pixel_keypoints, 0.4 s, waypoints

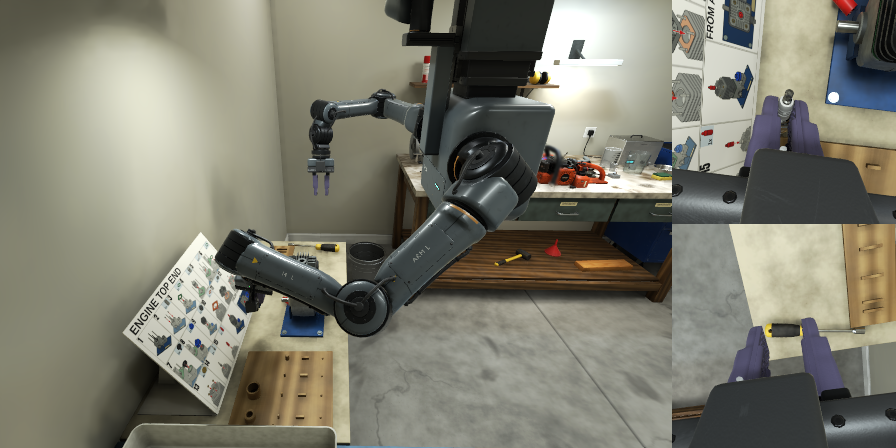R -55 -120 1247, 0 98 22, -100 -1 2, 30. L -217 203 934, -12 61 79, 98 18 1, 11. Base. Camera 772, 0 -89 -46

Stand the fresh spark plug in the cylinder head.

R484402500491451500478451500 L416532487441557493434554503 B500500500
